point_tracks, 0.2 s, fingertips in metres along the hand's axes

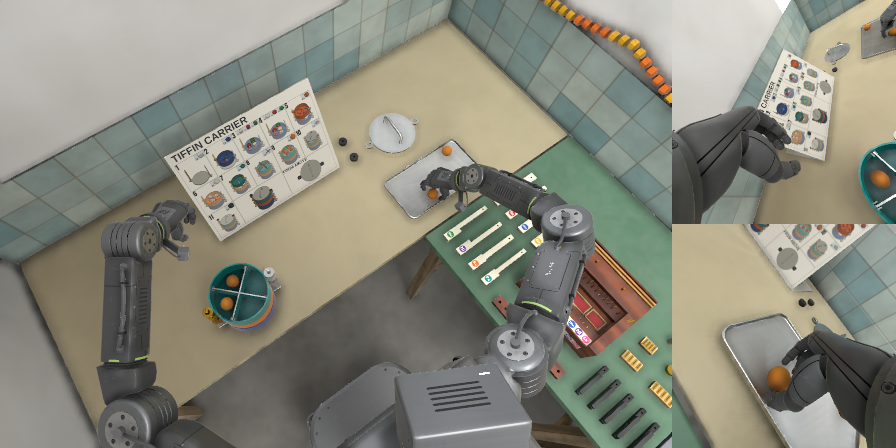R 284 -91 1331, 0 38 93, -83 -52 21, 27, tips 13 12 104, 12 67 105, 6 36 62, -8 34 55, -18 33 50. L -316 9 960, 0 38 93, -19 91 -37, 24, tips 13 -21 104, 17 -57 105, 4 -58 105, -10 -58 102, -23 -60 92. Base. Camera 2026, 0 -37 -93
0: (440.2, 172.6, 1.220)
1: (438.6, 196.2, 1.326)
2: (424.5, 188.1, 1.336)
3 thumb: (0.013, 0.012, 0.104)
4 index: (0.012, 0.067, 0.105)
5 middle: (0.006, 0.036, 0.062)
6 ring: (-0.008, 0.034, 0.055)
7 little: (-0.018, 0.033, 0.050)
10: (166.6, 203.9, 0.849)
11: (182.9, 237.0, 0.952)
12: (189.3, 217.9, 0.968)
13 thumb: (0.013, -0.021, 0.104)
14 index: (0.017, -0.057, 0.105)
15 middle: (0.004, -0.058, 0.105)
16 ring: (-0.010, -0.058, 0.102)
17 little: (-0.023, -0.060, 0.092)
base: (0.000, 0.000, 0.000)

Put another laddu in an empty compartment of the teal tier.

0: (440.2, 172.6, 1.220)
1: (437.5, 195.5, 1.327)
2: (425.6, 188.7, 1.335)
3 thumb: (0.013, 0.017, 0.104)
4 index: (0.012, 0.062, 0.105)
6 ring: (-0.008, 0.034, 0.056)
7 little: (-0.018, 0.033, 0.049)
10: (166.7, 203.9, 0.849)
11: (182.9, 237.0, 0.952)
12: (189.4, 217.9, 0.969)
17 little: (-0.023, -0.059, 0.092)
